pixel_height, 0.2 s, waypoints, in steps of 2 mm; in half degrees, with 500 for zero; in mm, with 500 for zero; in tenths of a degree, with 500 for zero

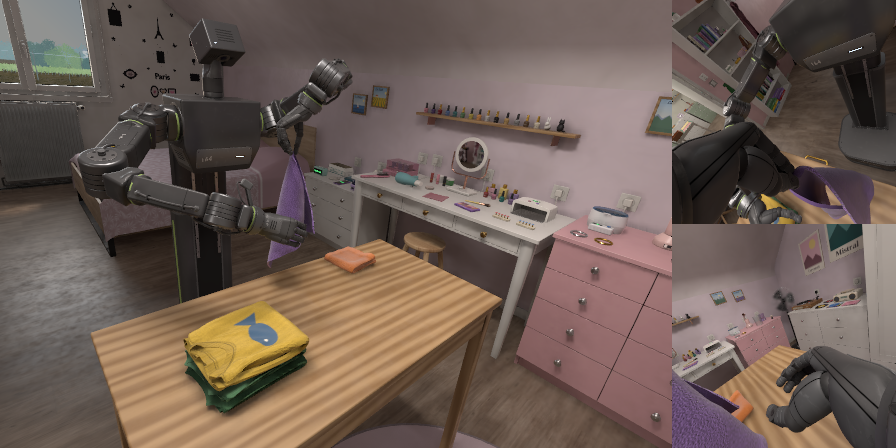R -74 358 831, 30 50 81, 94 0 -35, 24, tips 13 21 104, 17 57 105, 4 58 105, -11 58 102, -23 59 92. L -104 182 944, 8 100 1, 99 -8 7, 1, tips 12 -28 106, 15 -42 105, 3 -41 106, -11 -38 102, -23 -40 92. Base. Camera 1387, 3 37 93, 100 -8 0

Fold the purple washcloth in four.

R294228515500500500501t500500500i500500500r500501500l500500500 L290147606500500500499t502477491i501512495m500505498r500500500l500499500 B500500500
